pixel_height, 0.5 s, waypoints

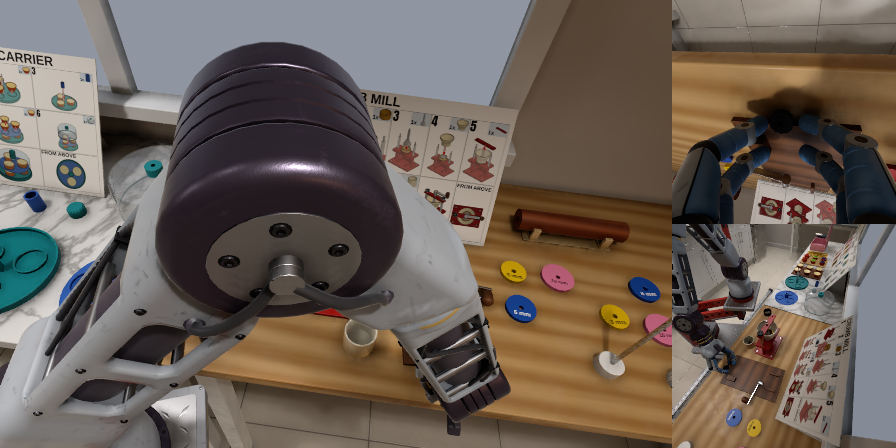R 244 680 291, 25 86 44, -97 20 15, 31, tips 18 -24 147, 18 23 147, -18 24 147, -18 -24 147. Base. Camera 708, 5 75 66, 100 -7 0

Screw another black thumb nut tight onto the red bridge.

R449359022478497519502t500499500i500502501m500500500r500500500 B500500500
